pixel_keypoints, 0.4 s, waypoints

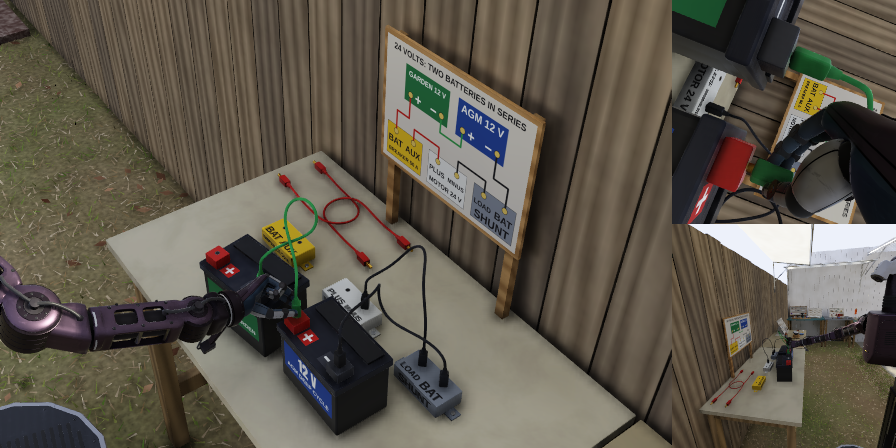R -80 152 1546, 93 30 23, 6 -72 69, 11, tips 12 26 104, 19 49 105, 8 50 104, -8 36 47, -19 35 43. Base. Camera 2115, 0 -76 -65

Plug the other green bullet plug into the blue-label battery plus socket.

R395603505456637507457625503t507534482i497479490m496484492r500498502l501499500 B500500500
